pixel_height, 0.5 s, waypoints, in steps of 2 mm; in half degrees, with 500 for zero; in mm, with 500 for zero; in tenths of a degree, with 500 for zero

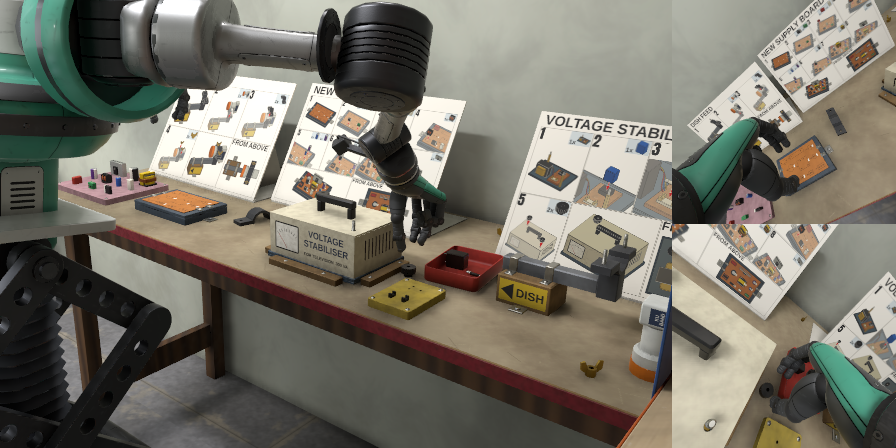R 133 404 1126, 0 100 0, 64 0 77, 34, tips 15 22 124, 24 72 125, 7 71 125, -10 40 66, -21 39 59. L -343 239 1406, 0 100 0, -64 -1 -77, 43, tips 15 -18 124, 24 -76 126, 6 -76 125, -10 -40 66, -22 -39 60. Base. Camera 1192, 0 32 95, 100 -1 0

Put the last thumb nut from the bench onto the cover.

R408266368501501499499t500500499i500500500r500499499l501500500 L165114476500500500499t500499500i500500500m500500500r500500500l500500499 B500500500
